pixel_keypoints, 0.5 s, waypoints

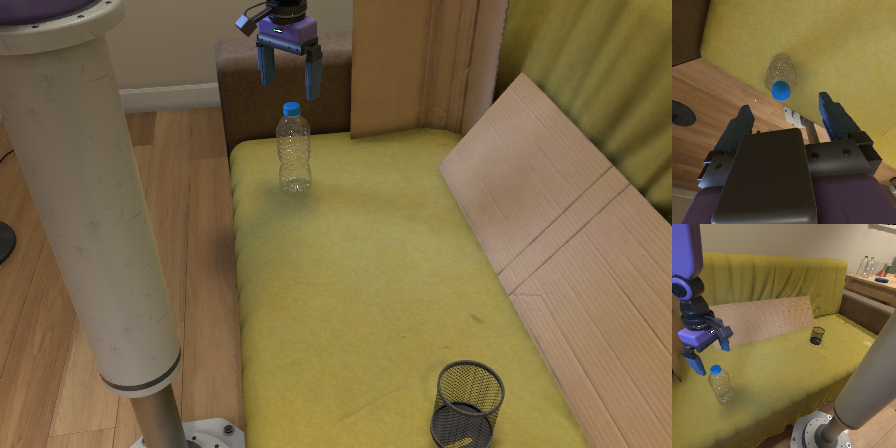R -83 -254 1108, 0 79 62, 81 36 -46, 94. Camera 721, 0 -78 -62

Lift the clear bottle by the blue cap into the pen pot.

R453233533432312531480337532
